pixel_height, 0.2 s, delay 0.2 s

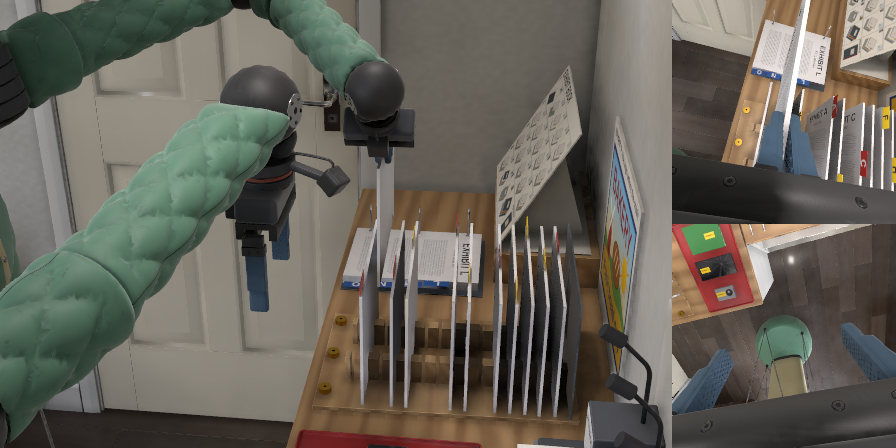R -90 593 1034, 0 100 0, -15 0 -99, 110. L 63 673 1564, 8 77 63, 99 0 -13, 4. Base. Camera 1081, -1 46 89, 100 2 0

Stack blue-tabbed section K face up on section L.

R269273488 L383108462505524514496 B500500500
